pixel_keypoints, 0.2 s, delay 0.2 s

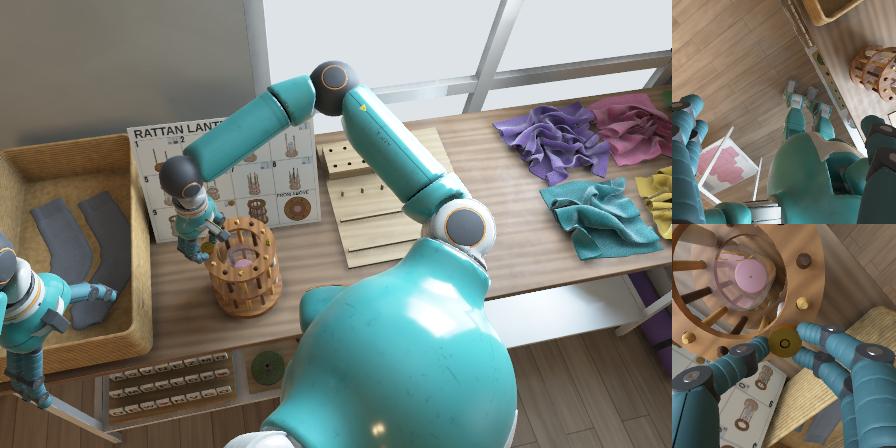R -266 44 1062, -4 52 85, -56 69 -45, 19, tips 0 -19 145, 12 18 146, -12 14 147. L -341 154 672, -3 52 86, 39 -78 49, 126, tips 0 75 145, 12 -74 147, -12 -74 147. Base. Camera 1162, 4 -52 -85

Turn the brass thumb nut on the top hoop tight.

R360483501377529494366531508t500509497i500491497m500491497 L194623500
